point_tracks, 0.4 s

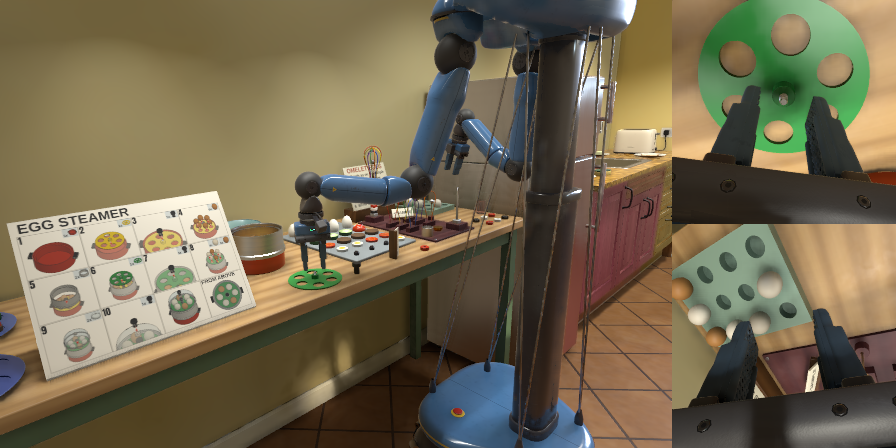R 499 -235 1806, -11 87 48, 42 48 -77, 47. L -61 114 1174, 5 97 25, -98 9 -15, 39. Base. Camera 446, -5 -97 -25
0: (457.8, 141.6, 1.748)
1: (446.0, 165.5, 1.832)
2: (455.7, 171.4, 1.780)
10: (310.5, 222.1, 1.144)
11: (302.8, 264.6, 1.170)
12: (323.6, 262.4, 1.178)
base: (0.000, 0.000, 0.000)

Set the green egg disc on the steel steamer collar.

0: (457.7, 141.6, 1.749)
1: (445.9, 165.6, 1.832)
2: (455.6, 171.4, 1.780)
10: (311.4, 231.2, 1.151)
11: (305.6, 273.0, 1.177)
12: (321.8, 271.4, 1.184)
